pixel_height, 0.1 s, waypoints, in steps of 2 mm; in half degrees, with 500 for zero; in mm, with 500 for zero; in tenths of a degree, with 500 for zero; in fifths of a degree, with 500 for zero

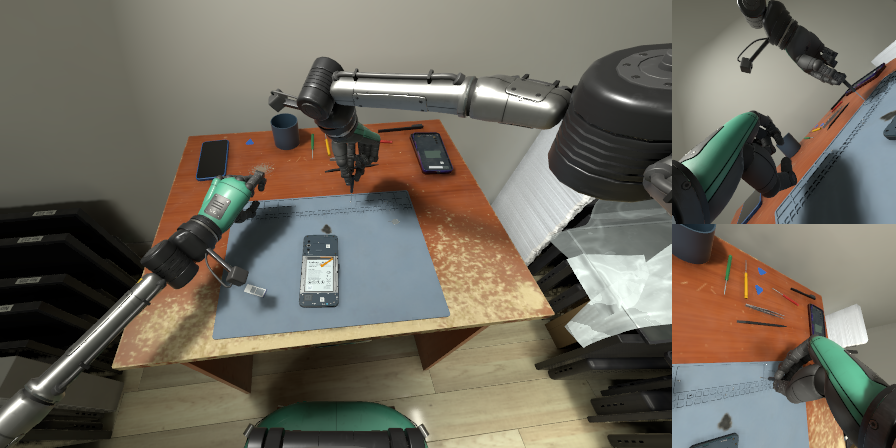R 32 409 436, 7 97 -24, 49 18 85, 0, tips 16 36 125, 21 47 122, 4 52 123, -9 33 67, -19 34 62. L -161 436 407, 24 63 74, -37 76 -53, 11, tips 17 -29 106, 18 -65 108, 7 -44 74, -10 -40 66, -21 -39 60. Base. Head 0 44. Camera 1258, 0 80 60, 100 0 0

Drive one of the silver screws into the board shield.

R352176423500500500501t499505499i500499499m500498500r500499501l501500500 L259194411500500500501t500501500i500500500m500500500r500500500l499500499 B501500500 E500500
